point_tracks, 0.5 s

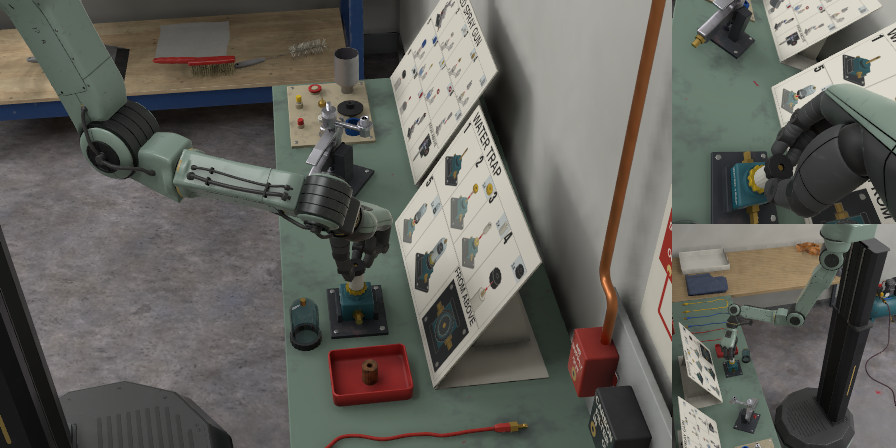R 34 68 1630, 2 76 64, 50 -57 65, 26, tips 19 33 148, 30 78 150, 8 77 150, -14 50 69. Camera 1226, -3 -76 -65
0: (354.0, 208.0, 1.553)
1: (348.1, 270.9, 1.615)
2: (361.3, 254.9, 1.645)
3: (0.019, 0.033, 0.148)
4: (0.030, 0.078, 0.150)
5: (0.008, 0.077, 0.150)
6: (-0.014, 0.050, 0.069)

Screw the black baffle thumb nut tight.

0: (353.1, 208.0, 1.553)
1: (345.9, 264.7, 1.628)
2: (363.1, 260.4, 1.634)
3: (0.021, 0.049, 0.144)
4: (0.029, 0.073, 0.148)
5: (0.008, 0.068, 0.146)
6: (-0.014, 0.052, 0.067)
